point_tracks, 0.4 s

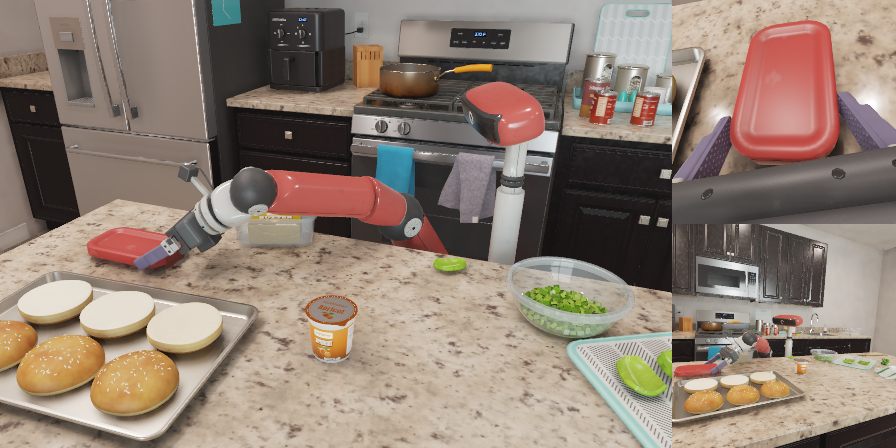R -319 43 960, -82 43 37, 18 -41 89, 100. Camera 1369, 0 -91 -41
0: (206.3, 217.7, 0.916)
1: (140.3, 262.9, 0.906)
2: (172.6, 232.7, 1.014)

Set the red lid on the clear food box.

0: (217.2, 198.4, 0.912)
1: (153.8, 241.3, 0.908)
2: (177.6, 218.4, 0.996)
